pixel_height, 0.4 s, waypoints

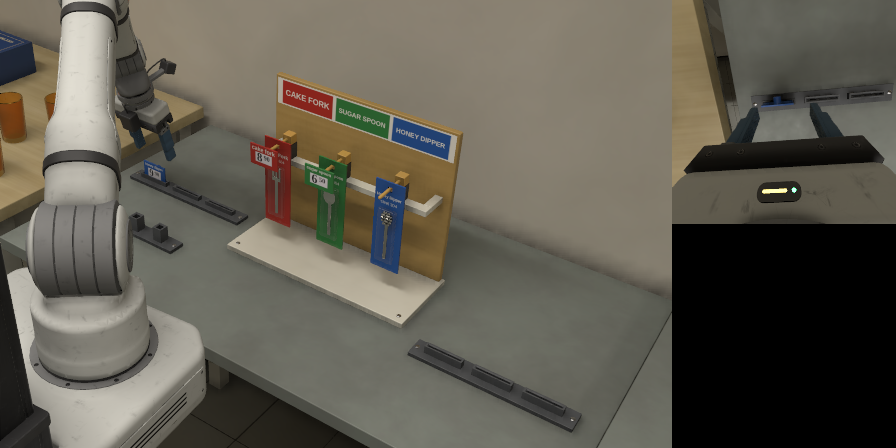R -324 839 1527, 16 96 22, 83 -1 -56, 73. Camera 933, 3 55 83, 100 -5 0

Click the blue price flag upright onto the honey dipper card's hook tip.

R152153072501500500500
